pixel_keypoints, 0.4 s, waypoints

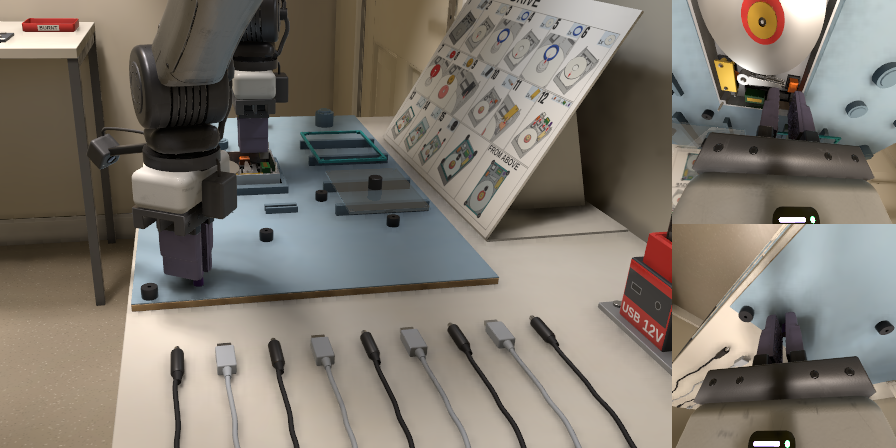R -145 36 690, -4 92 40, 31 -37 88, 9. L -117 -116 987, -3 92 40, -20 -40 90, 15. Base. Camera 347, 3 -92 -40

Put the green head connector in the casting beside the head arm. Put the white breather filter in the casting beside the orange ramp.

R346378500347559505357546495 L414259505414383503417393507 B500500500
